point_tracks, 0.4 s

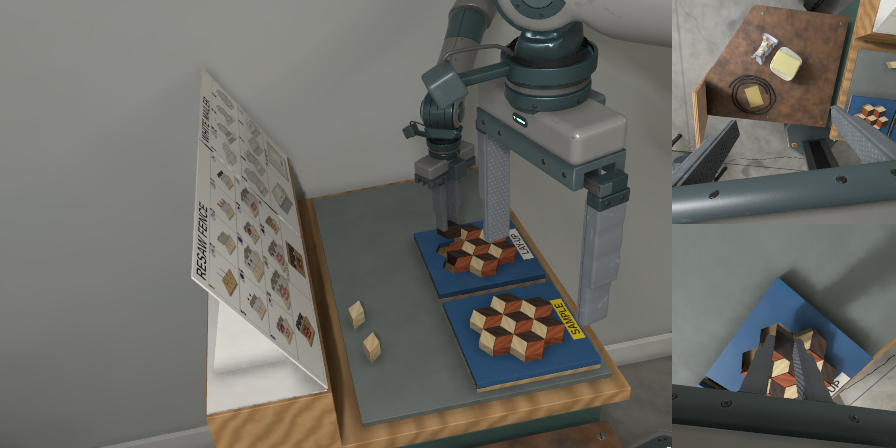R 239 -7 1497, 13 82 56, 78 -43 46, 26. L 184 36 633, 13 82 56, -39 -47 79, 128. Base. Camera 955, -13 -82 -56
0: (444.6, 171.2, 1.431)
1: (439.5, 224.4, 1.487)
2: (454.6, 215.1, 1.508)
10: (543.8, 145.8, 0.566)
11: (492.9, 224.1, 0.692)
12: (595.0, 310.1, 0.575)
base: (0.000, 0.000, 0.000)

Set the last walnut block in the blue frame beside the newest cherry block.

0: (445.5, 174.2, 1.434)
1: (442.4, 226.0, 1.493)
2: (453.6, 219.1, 1.508)
10: (543.8, 145.9, 0.566)
11: (492.9, 224.1, 0.692)
12: (594.9, 310.2, 0.575)
